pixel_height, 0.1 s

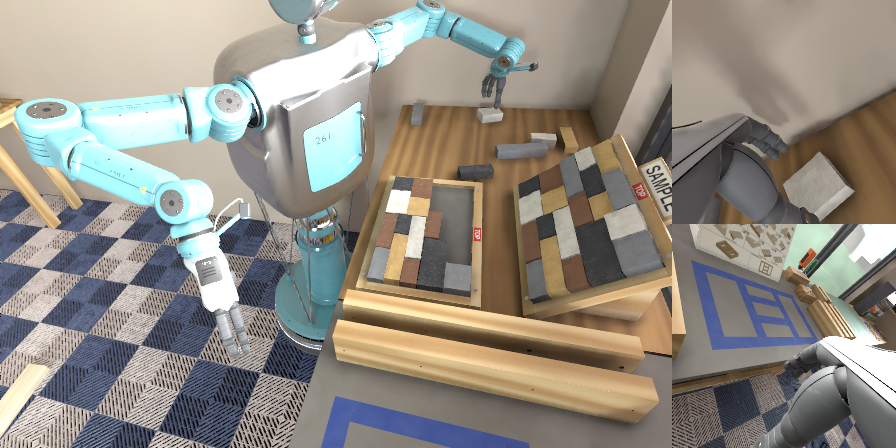R -228 551 381, 0 100 0, 33 0 -94, 96, tips 15 -12 123, 21 106 124, 4 106 125. L 497 650 1324, 0 100 -1, 4 -1 -100, 78, tips 15 0 124, 21 -93 126, 4 -93 125. Base. Camera 715, -7 67 74, 100 10 0

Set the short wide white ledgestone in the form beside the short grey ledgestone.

R236319164 L490102052500499500494t500496500i500504500m500505500 B500500500
